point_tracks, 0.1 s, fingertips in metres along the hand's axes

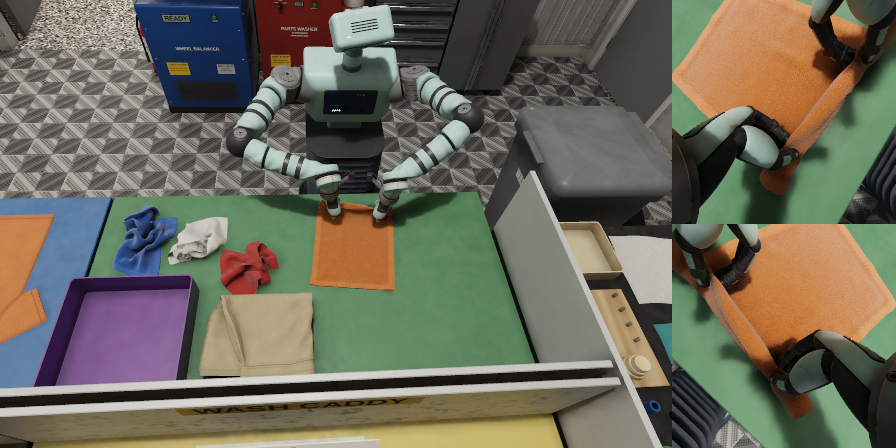R -3 -59 1418, 0 -5 100, 12 99 5, 4, tips 13 32 103, 18 49 105, 3 48 104. L 143 -48 1419, -1 -5 100, 26 -96 -4, 3, tips 14 -32 103, 18 -47 104, 3 -49 104. Base. Camera 1953, 5 -58 -81
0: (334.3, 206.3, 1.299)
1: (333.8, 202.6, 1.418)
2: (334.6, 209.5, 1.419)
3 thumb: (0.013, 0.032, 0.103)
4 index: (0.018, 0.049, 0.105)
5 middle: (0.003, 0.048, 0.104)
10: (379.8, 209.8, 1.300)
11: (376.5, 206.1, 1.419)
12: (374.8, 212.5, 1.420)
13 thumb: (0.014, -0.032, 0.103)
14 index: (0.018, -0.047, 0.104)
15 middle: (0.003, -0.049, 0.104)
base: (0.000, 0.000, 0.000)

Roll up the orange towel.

0: (334.4, 204.7, 1.302)
1: (333.9, 201.8, 1.421)
2: (334.6, 207.5, 1.422)
3 thumb: (0.014, 0.039, 0.101)
4 index: (0.017, 0.045, 0.103)
10: (379.8, 208.0, 1.303)
11: (376.5, 204.8, 1.423)
12: (375.0, 210.3, 1.423)
13 thumb: (0.014, -0.039, 0.101)
14 index: (0.017, -0.044, 0.103)
15 middle: (0.004, -0.047, 0.104)
